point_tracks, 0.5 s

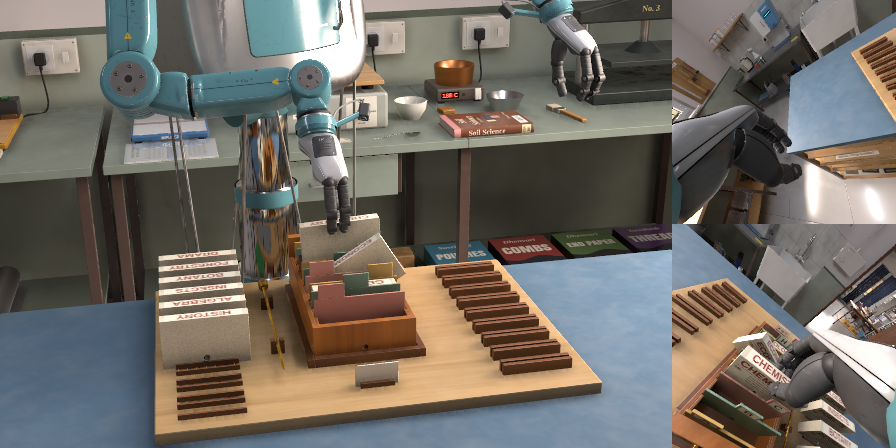R 1 -3 1499, 7 93 37, 12 36 -93, 14, tips 16 32 124, 24 60 125, 5 62 125. L 434 -243 1757, 3 94 35, -63 -26 73, 29, tips 15 -25 124, 21 -69 125, 4 -69 125. Base. Camera 690, -3 -93 -36
0: (329.9, 147.6, 1.455)
1: (334.1, 217.2, 1.515)
2: (336.7, 224.8, 1.483)
3: (0.016, 0.032, 0.124)
4: (0.024, 0.060, 0.125)
5: (0.005, 0.062, 0.125)
10: (575.6, 24.4, 1.714)
11: (560.9, 88.4, 1.775)
12: (582.7, 92.6, 1.739)
13: (0.015, -0.025, 0.124)
14: (0.021, -0.069, 0.125)
15: (0.004, -0.069, 0.125)
base: (0.000, 0.000, 0.000)

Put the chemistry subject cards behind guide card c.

0: (327.8, 152.7, 1.458)
1: (333.5, 223.5, 1.512)
2: (335.2, 228.2, 1.493)
3: (0.020, 0.066, 0.107)
4: (0.020, 0.039, 0.115)
5: (0.004, 0.048, 0.119)
10: (575.6, 24.4, 1.714)
11: (560.9, 88.3, 1.775)
12: (582.7, 92.5, 1.739)
15: (0.004, -0.068, 0.125)
